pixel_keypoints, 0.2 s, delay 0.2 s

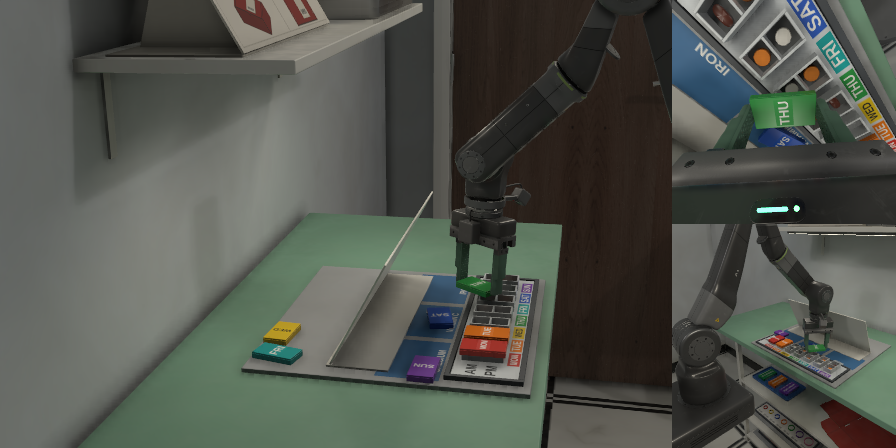R 249 101 1648, -3 97 25, 64 21 -74, 69. Base. Camera 645, -3 -96 -29

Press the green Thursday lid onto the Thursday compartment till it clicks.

R656498476630596464676604486 B500500500
